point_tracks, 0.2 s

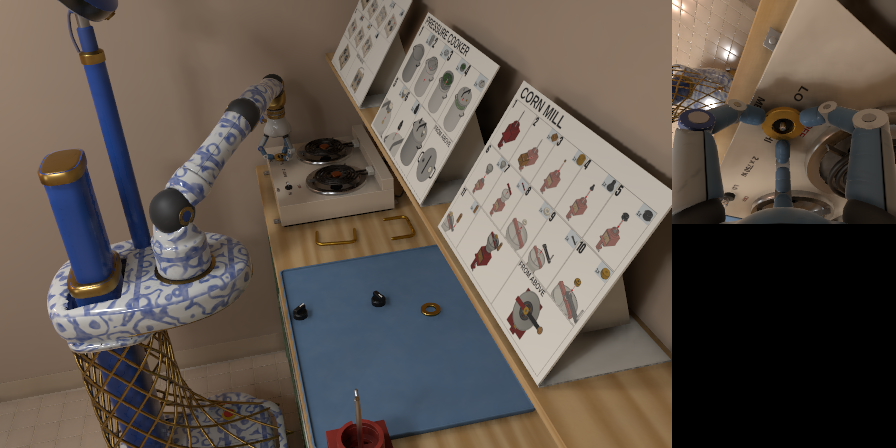R -182 -221 2245, 7 85 52, 98 -16 13, 41, tips 0 -31 132, 24 13 132, -25 13 132. Base. Camera 1034, -8 -85 -52
0: (276.3, 123.4, 2.183)
1: (271.3, 158.1, 2.241)
2: (289.5, 155.5, 2.249)
3: (0.000, -0.031, 0.132)
4: (0.024, 0.013, 0.132)
5: (-0.025, 0.013, 0.132)
base: (0.000, 0.000, 0.000)

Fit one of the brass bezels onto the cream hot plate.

0: (276.3, 124.1, 2.184)
1: (270.6, 158.9, 2.242)
2: (290.2, 156.1, 2.250)
3: (0.000, -0.033, 0.133)
4: (0.026, 0.014, 0.132)
5: (-0.027, 0.014, 0.132)
